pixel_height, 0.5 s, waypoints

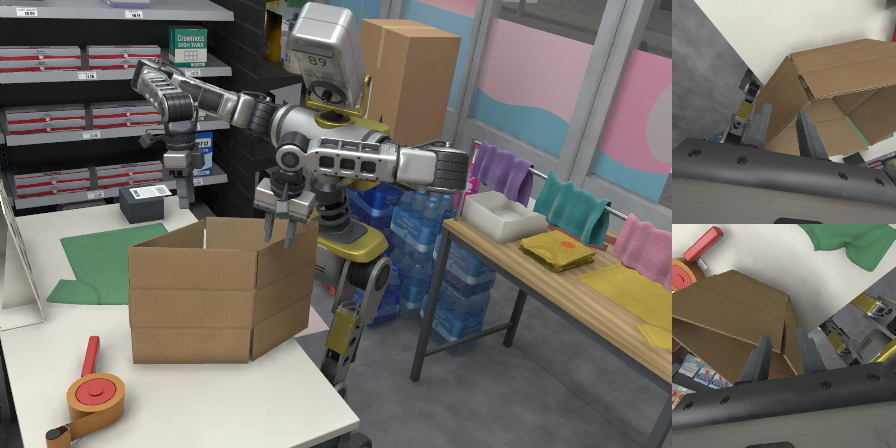R -263 624 1242, 13 99 -10, 6 9 99, 33. L -47 624 1110, -7 99 14, -96 -10 25, 33. Base. Camera 956, 5 46 89, 99 -12 0

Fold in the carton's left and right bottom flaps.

R183199336502460509510 L279234336492532499510
